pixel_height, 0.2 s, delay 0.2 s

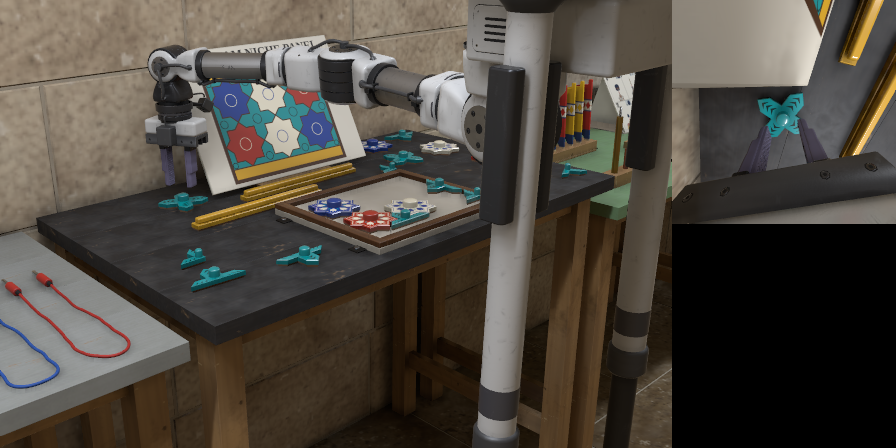R -312 448 1503, 0 100 -1, 93 -1 -37, 38. Base. Camera 504, -1 34 94, 100 2 0

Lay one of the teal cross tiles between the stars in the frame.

R180178056501500500500 B500500500
